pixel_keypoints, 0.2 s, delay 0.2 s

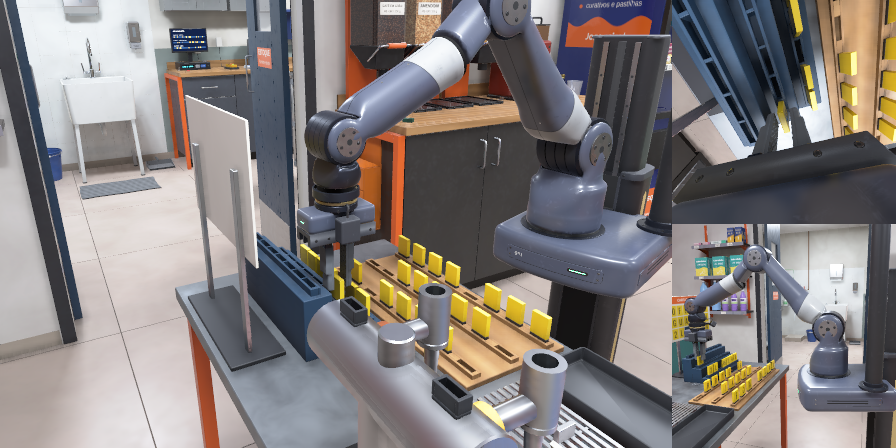R 2 86 819, 1 93 36, 88 -18 45, 20. Base. Camera 1281, -1 -94 -35

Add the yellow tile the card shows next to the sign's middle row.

R506422508496535508518527508 B500500500
